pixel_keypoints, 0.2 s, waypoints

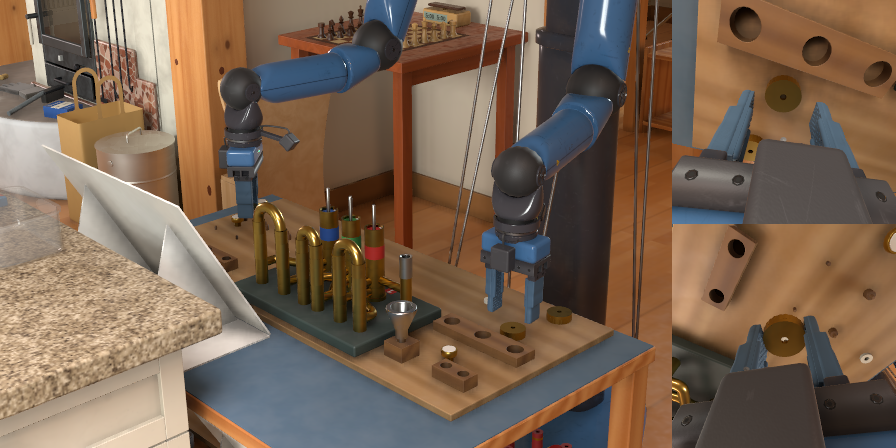R -162 -32 2054, 2 93 37, 11 -37 92, 38. L 275 130 1729, 2 93 37, -76 -22 61, 56. Base. Camera 829, -3 -93 -37

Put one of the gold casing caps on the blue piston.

R414367488422467491415455486 L678516500 B500500500
